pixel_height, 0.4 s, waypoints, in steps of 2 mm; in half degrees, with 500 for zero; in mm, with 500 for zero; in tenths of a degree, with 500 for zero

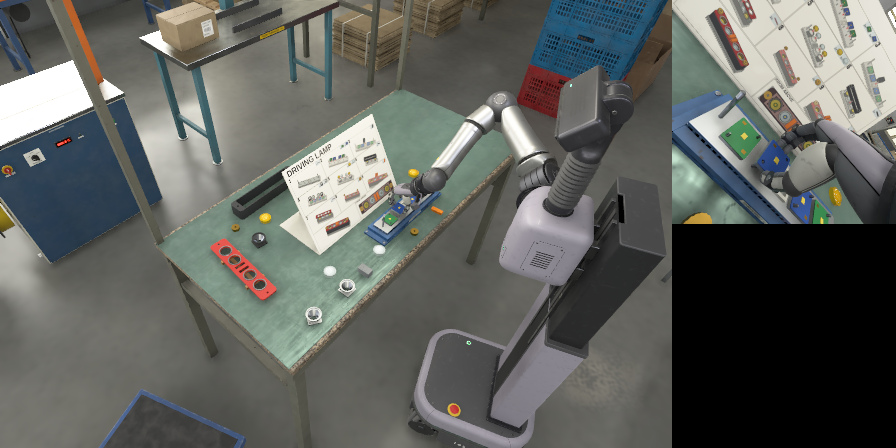R 228 1054 1053, 0 100 2, -74 -1 68, 34, tips 13 16 105, 20 63 105, 6 63 105, -8 36 47. Base. Camera 1915, 1 74 68, 100 -1 0

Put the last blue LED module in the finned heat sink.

R398207428500500500485t501523494i500489498m500488496r500499501 B500500500
